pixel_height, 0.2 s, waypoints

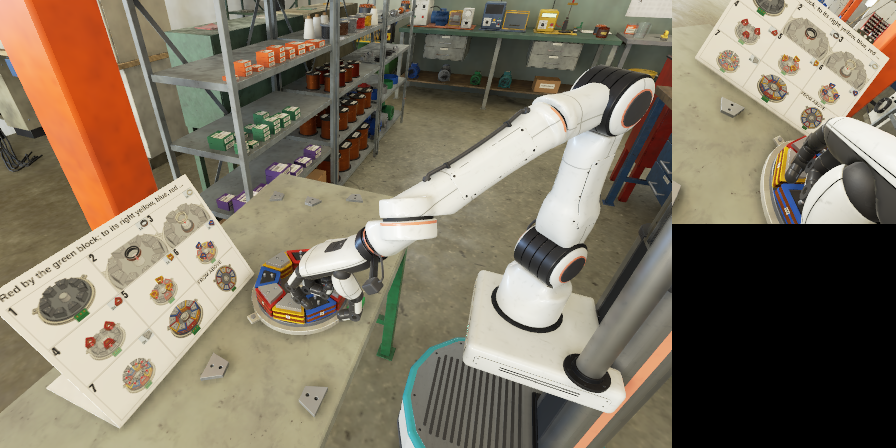R -22 577 499, -2 100 -2, -91 -1 40, 33, tips 19 29 161, 22 105 163, 9 61 102, -14 57 88, -31 57 80. Base. Camera 660, 0 58 81, 100 0 0

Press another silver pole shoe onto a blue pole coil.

R317341067497498500499t500500501i500500500m500500502r500500502l501498502 B499500500
